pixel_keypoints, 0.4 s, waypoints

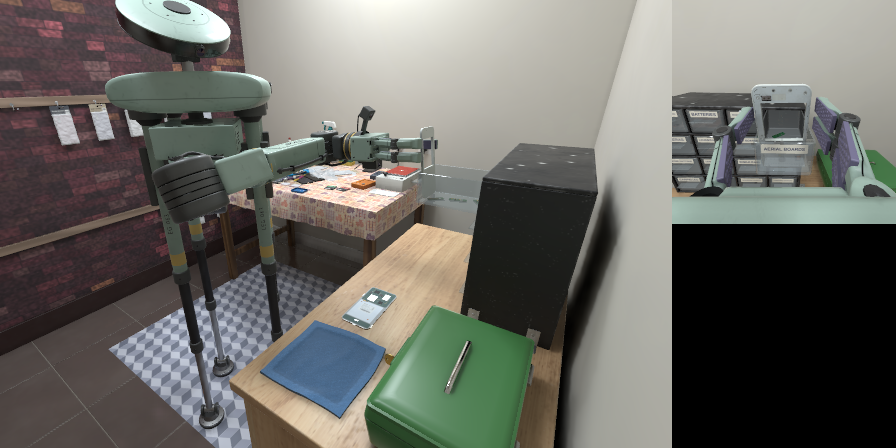R 175 -154 664, 81 14 -56, -58 32 -75, 76. Camera 451, -1 -92 -39

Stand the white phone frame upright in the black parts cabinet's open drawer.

R524375514585370521563382508
